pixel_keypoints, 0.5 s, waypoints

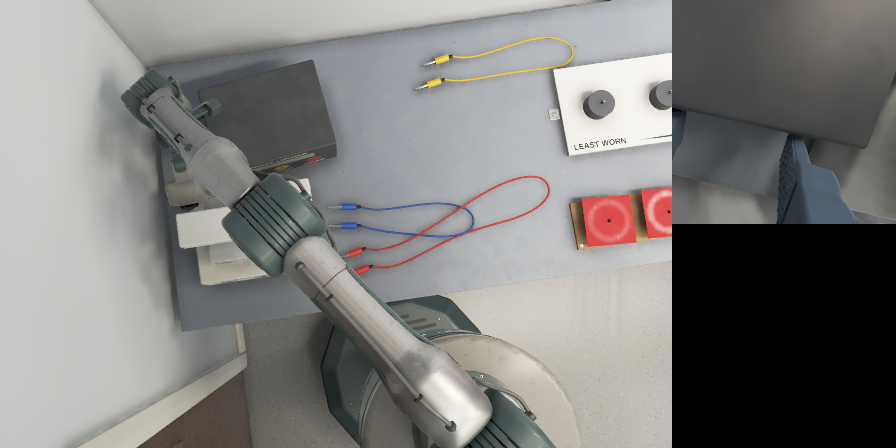R -262 -140 1337, 16 27 95, 25 92 -30, 75. Base. Camera 2311, -1 -11 -99

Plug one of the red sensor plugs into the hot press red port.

R362355495378359495389422495 B500500501
